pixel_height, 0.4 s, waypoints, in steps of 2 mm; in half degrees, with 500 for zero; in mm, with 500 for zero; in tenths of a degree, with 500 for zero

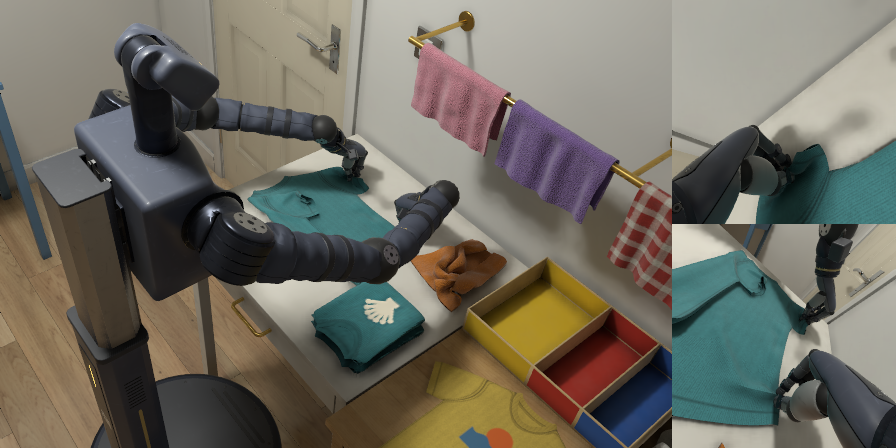R 251 1272 1326, 5 100 4, -54 -1 84, 0, tips 14 38 125, 17 52 126, 7 45 63, -10 43 56, -22 42 51. L 117 1275 1534, 0 100 0, -78 0 -63, 0, tips 14 -39 125, 22 -52 126, 2 -48 126, -13 -47 122, -28 -49 109. Base. Camera 2095, 4 69 72, 100 -6 0

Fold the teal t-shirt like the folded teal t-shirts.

R404228412t506541477i508462476m500500500r500500500l500500500 L351170415500500500500t506458477i497522489m503512493l500500500 B500500500
